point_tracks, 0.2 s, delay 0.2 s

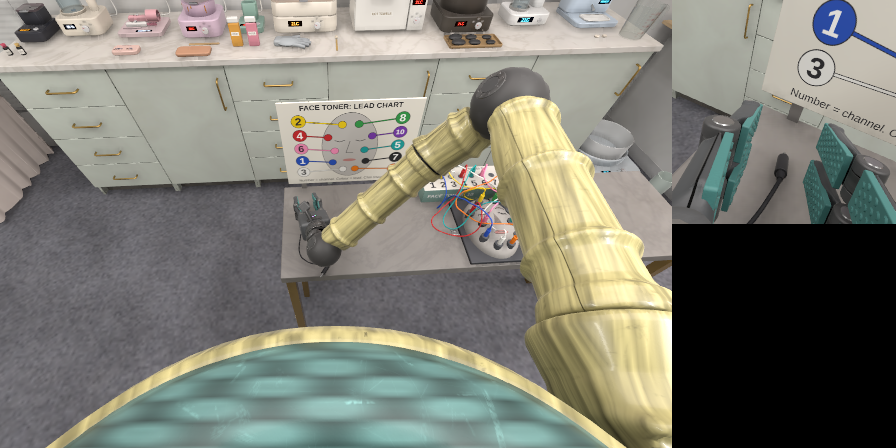R -90 -60 970, -26 -53 80, 96 -22 17, 44. Base. Camera 806, 0 -60 -80
0: (313.8, 224.3, 0.874)
1: (295.3, 205.5, 0.965)
2: (315.8, 201.1, 0.976)
base: (0.000, 0.000, 0.000)

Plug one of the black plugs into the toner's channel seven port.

0: (314.1, 224.9, 0.882)
1: (295.7, 206.3, 0.974)
2: (316.0, 201.9, 0.984)
base: (0.000, 0.000, 0.001)
